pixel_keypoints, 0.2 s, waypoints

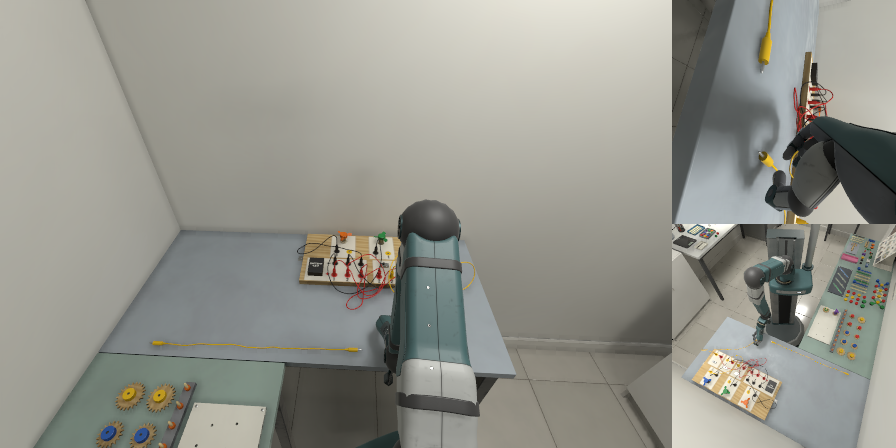R 190 322 948, 56 30 77, -59 -51 63, 10, tips 17 28 107, 18 64 108, 6 44 74. Base. Camera 873, 0 -77 -63

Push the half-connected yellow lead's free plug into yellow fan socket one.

R543658509563663512558656505t500501500i500501500m501500500 B500500500
